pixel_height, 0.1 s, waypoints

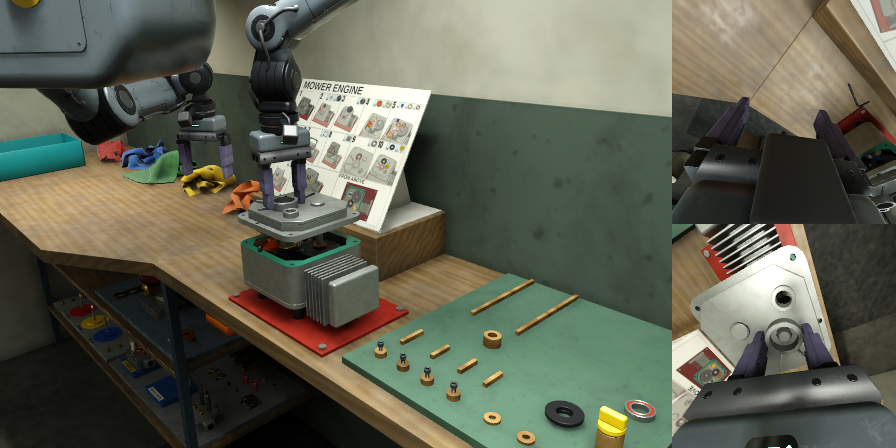R -105 310 996, -1 100 1, -89 0 -46, 49. L -304 328 1286, 0 100 0, 94 0 -34, 94. Base. Camera 521, -1 34 94, 100 4 0

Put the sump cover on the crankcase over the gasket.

R284213181499501499490 L207170193 B500500500
